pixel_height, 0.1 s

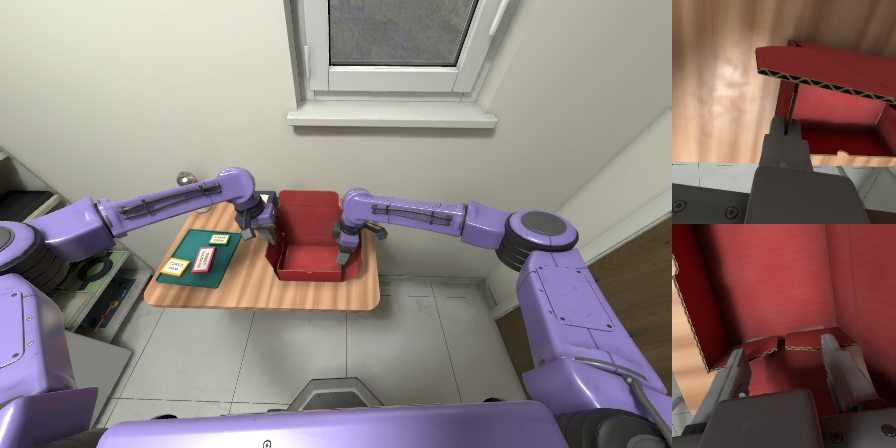R 17 602 396, -18 98 2, 4 -1 100, 66. L -192 547 401, 17 99 -1, 99 -17 -2, 2. Base. Camera 676, 0 77 64, 100 0 0

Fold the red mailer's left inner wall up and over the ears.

R341251064499500499501 L271237129500500499499 B500500500
